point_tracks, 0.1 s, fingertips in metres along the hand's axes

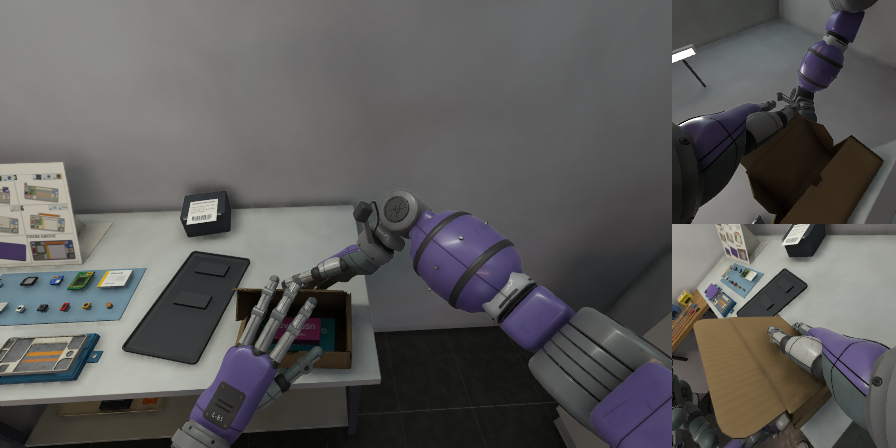R -32 154 524, -36 90 -27, -59 0 81, 50, tips 69 87 86, 35 146 93, 6 157 97, -23 148 93. L -82 175 467, 22 -20 95, -39 88 27, 48, tips 69 -87 87, 34 -144 96, 6 -157 97, -23 -148 93. Base. Camera 549, 0 -76 -65
0: (341.4, 249.6, 0.556)
1: (328.0, 321.4, 0.496)
2: (305.1, 311.5, 0.552)
3 thumb: (0.069, 0.087, 0.086)
4 index: (0.035, 0.146, 0.093)
5 middle: (0.006, 0.157, 0.097)
6 ring: (-0.023, 0.148, 0.093)
10: (237.4, 401.6, 0.352)
11: (271.8, 359.3, 0.476)
12: (287.8, 323.4, 0.457)
13 thumb: (0.069, -0.087, 0.087)
14 index: (0.034, -0.144, 0.096)
15 middle: (0.006, -0.157, 0.097)
16 ring: (-0.023, -0.148, 0.093)
base: (0.000, 0.000, 0.000)

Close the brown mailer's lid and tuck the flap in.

0: (341.4, 249.6, 0.556)
1: (328.1, 321.4, 0.496)
2: (305.1, 311.6, 0.552)
3 thumb: (0.069, 0.088, 0.087)
5 middle: (0.006, 0.158, 0.097)
10: (238.3, 402.0, 0.356)
11: (272.2, 359.9, 0.479)
12: (288.2, 324.3, 0.461)
13 thumb: (0.068, -0.088, 0.086)
14 index: (0.035, -0.145, 0.093)
